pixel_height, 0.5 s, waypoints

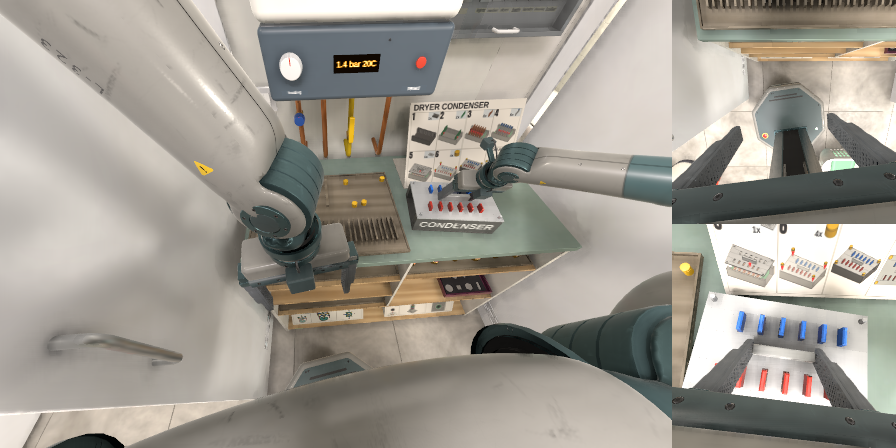R 399 543 526, 3 88 47, 100 0 -5, 90. L -51 401 146, 0 100 0, 97 0 22, 128. Camera 634, 0 80 60, 100 0 0

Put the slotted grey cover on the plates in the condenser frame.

R455196089501500500526 L307292233500500500500
